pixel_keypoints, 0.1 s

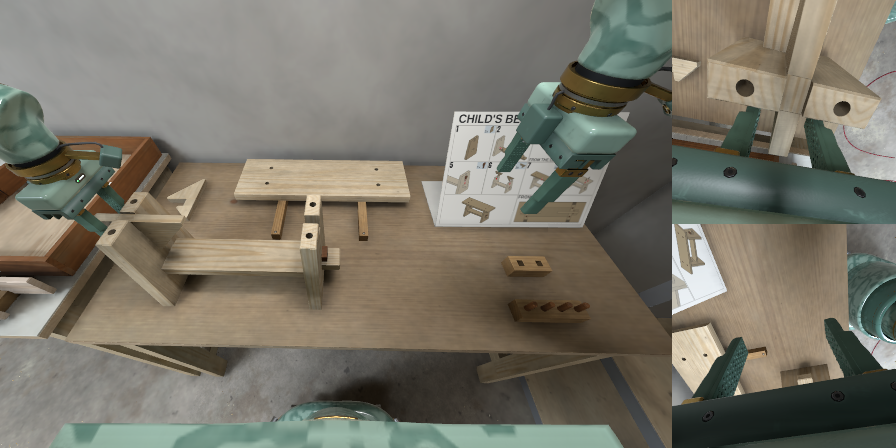R 273 -60 368, 0 61 79, -1 79 -61, 78. L -414 -4 462, 2 62 79, -2 79 -62, 44. Base. Head 0 52. Camera 1328, 0 -61 -79

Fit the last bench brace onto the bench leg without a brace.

R745319499 L203395432257501444278460448 B500500500
